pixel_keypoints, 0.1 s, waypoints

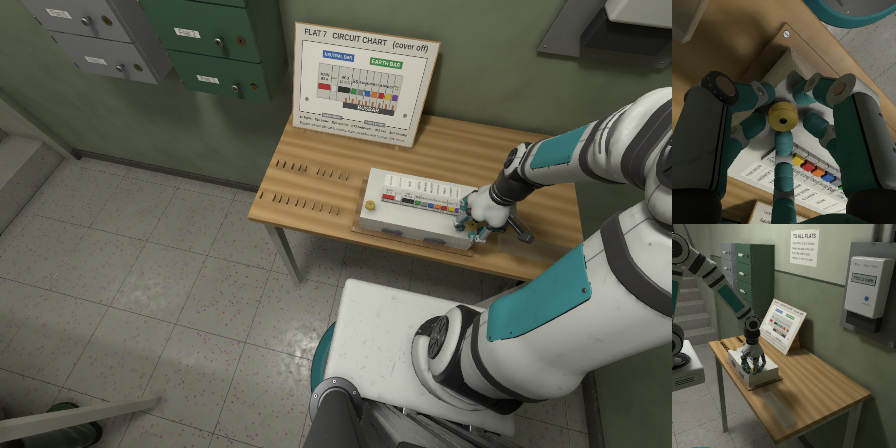R 356 4 745, 0 44 90, -90 -40 19, 36, tips 0 -26 146, 24 -8 146, 16 21 146, -15 21 146, -25 -7 146. Base. Camera 760, 0 -44 -90

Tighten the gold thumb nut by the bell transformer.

R657465501641496513626504487t500500500i500500500m500499500r500500500l500500500 B500500500
